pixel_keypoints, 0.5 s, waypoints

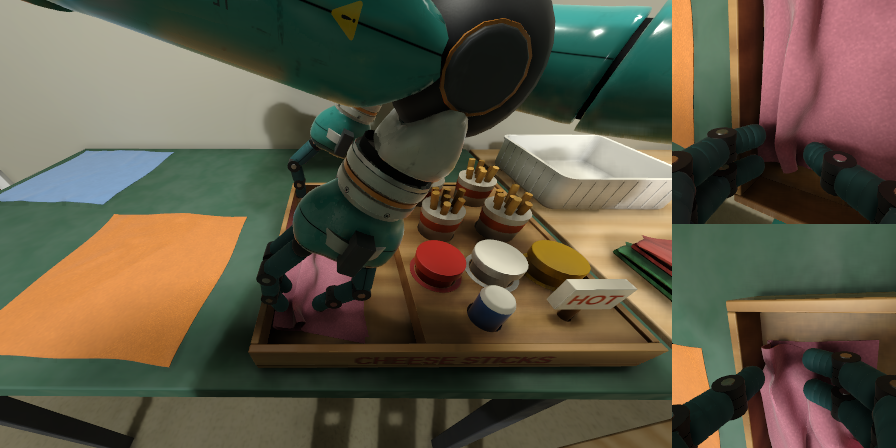R -38 -51 413, -42 69 59, 91 32 27, 25, tips 0 -22 145, 12 21 147, -12 21 147. L -36 79 260, -42 69 59, 91 32 27, 26, tips 0 22 146, 12 -20 147, -12 -21 147. Base. Head 0 40. Camera 273, 0 -76 -64

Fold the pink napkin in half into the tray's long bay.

R503306405467417437499428431t500496500i500504500m500504500 L509412320499578388446564396t500504500i500495500m500496500 B500500500 E500500
